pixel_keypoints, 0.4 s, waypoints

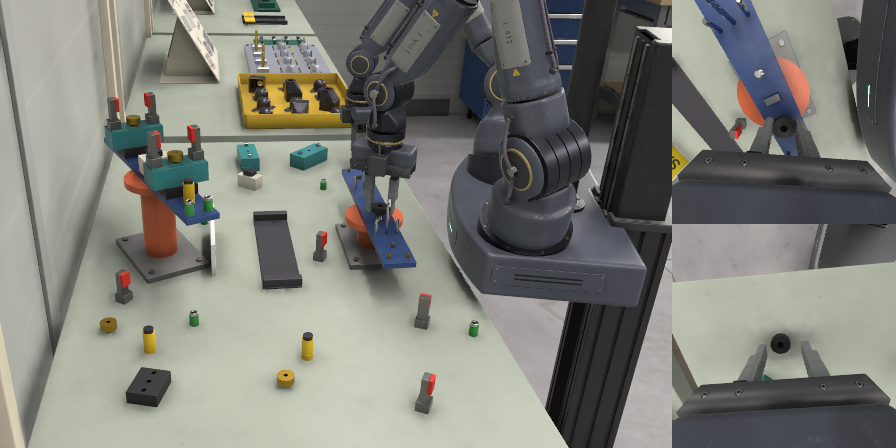R 53 -180 1788, -4 89 45, 17 45 -88, 49. L 82 -34 1351, -4 89 45, 94 19 -29, 31. Base. Camera 1536, 4 -89 -45

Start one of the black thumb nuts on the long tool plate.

R523320500 L547384501548476504538473497 B500500500
